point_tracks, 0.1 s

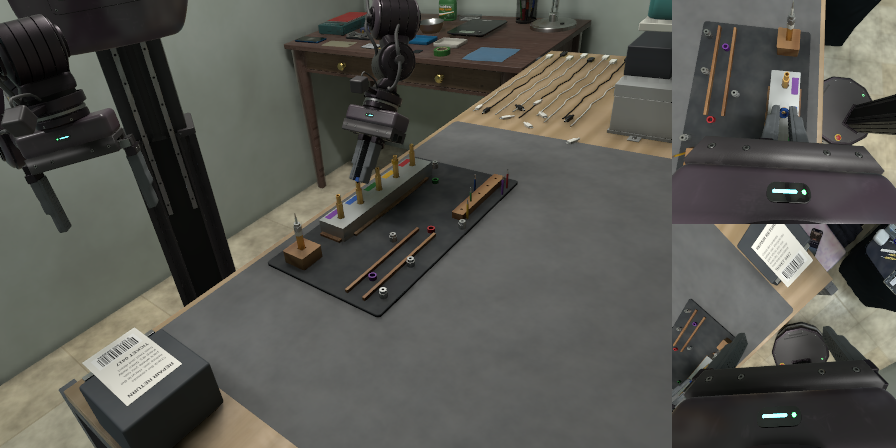R -304 -19 695, 24 88 42, -96 27 -1, 110. L 45 -89 964, -28 96 9, -75 -28 60, 12. Base. Camera 539, -13 -83 -54
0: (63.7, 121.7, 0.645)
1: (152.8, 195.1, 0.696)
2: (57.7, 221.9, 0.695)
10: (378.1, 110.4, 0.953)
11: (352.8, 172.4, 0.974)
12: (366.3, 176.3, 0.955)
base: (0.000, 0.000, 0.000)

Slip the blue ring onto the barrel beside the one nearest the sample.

0: (63.9, 122.0, 0.645)
1: (153.0, 195.5, 0.696)
2: (57.9, 222.2, 0.694)
10: (372.8, 110.0, 0.941)
11: (353.5, 174.3, 0.968)
12: (362.1, 176.7, 0.956)
